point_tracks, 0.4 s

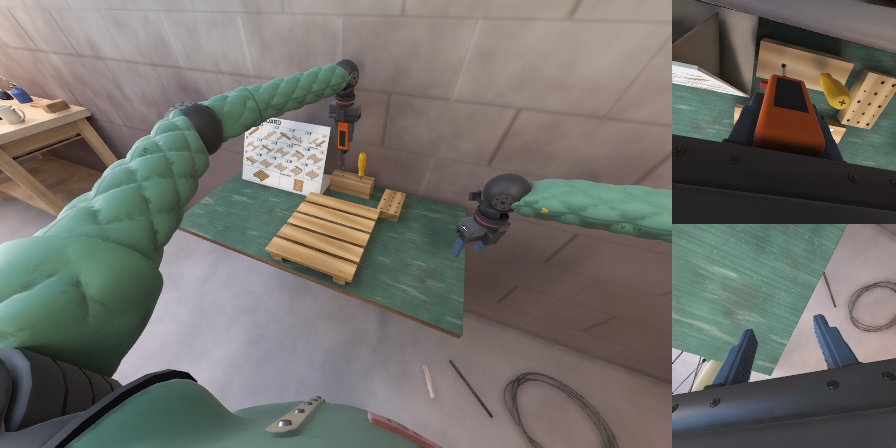R 379 76 649, 0 69 72, 98 -16 15, 61. L 33 -344 888, 0 69 72, 92 28 -27, 42. Base. Head 11 45. Camera 647, 0 -70 -72
0: (485.7, 220.0, 0.563)
1: (453.1, 251.7, 0.643)
2: (478.1, 246.8, 0.655)
10: (344.1, 103.4, 0.802)
11: (350.6, 137.4, 0.879)
12: (336.1, 134.8, 0.896)
base: (0.000, 0.000, 0.000)
head: (0.184, 0.790)

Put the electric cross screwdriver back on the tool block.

0: (485.8, 220.1, 0.563)
1: (453.1, 251.7, 0.643)
2: (478.1, 246.9, 0.655)
10: (343.8, 106.1, 0.808)
11: (349.1, 139.5, 0.887)
12: (337.0, 137.2, 0.901)
head: (0.183, 0.790)
